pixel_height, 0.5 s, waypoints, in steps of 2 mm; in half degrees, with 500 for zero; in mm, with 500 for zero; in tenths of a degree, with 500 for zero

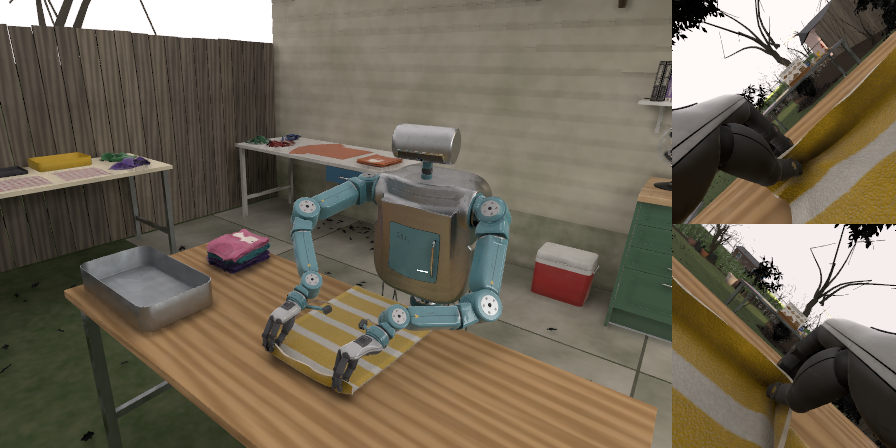R -162 743 1021, -31 84 -44, -48 -54 -69, 0, tips 15 38 124, 20 54 124, 4 51 126. L 23 742 876, -37 85 -38, 59 53 60, 0, tips 15 -37 125, 21 -52 126, 4 -51 126. Base. Camera 1576, 1 34 94, 100 -2 0

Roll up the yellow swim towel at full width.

R275340422497500501500t501513495i500494498m500494497 L342376423497500502500t502482494i498513495m501505497 B500500500
